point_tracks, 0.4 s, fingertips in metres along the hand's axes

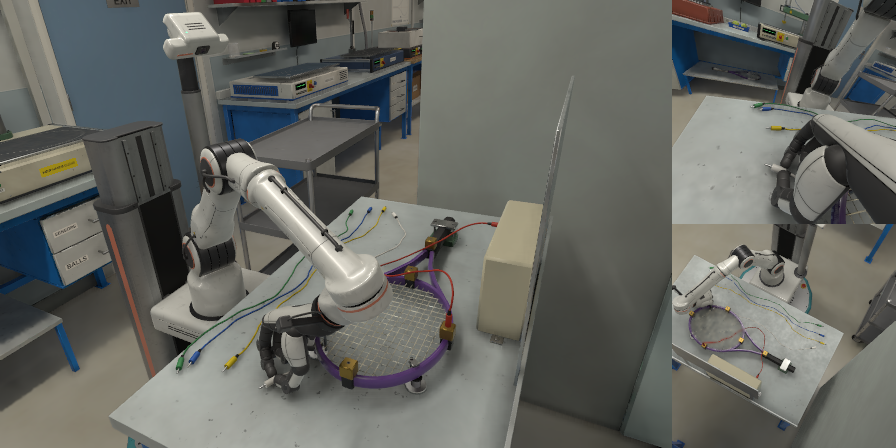R -111 293 823, -21 94 26, -57 -33 75, 0, tips 25 52 154, 27 78 156, 9 62 93, -14 58 83, -30 58 74. Base. Camera 619, -5 -90 -44
0: (286.5, 323.7, 0.791)
1: (277.6, 383.9, 0.816)
2: (272.6, 377.5, 0.831)
3 thumb: (0.025, 0.052, 0.154)
4 index: (0.027, 0.078, 0.156)
5 middle: (0.009, 0.062, 0.093)
6 ring: (-0.014, 0.058, 0.083)
7 little: (-0.030, 0.058, 0.074)
base: (0.000, 0.000, 0.000)

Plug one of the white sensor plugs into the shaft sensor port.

0: (277.6, 291.6, 0.802)
1: (277.3, 351.2, 0.832)
2: (272.3, 345.8, 0.847)
3 thumb: (0.025, 0.058, 0.151)
4 index: (0.027, 0.072, 0.154)
5 middle: (0.009, 0.064, 0.089)
6 ring: (-0.014, 0.060, 0.080)
7 little: (-0.030, 0.059, 0.073)
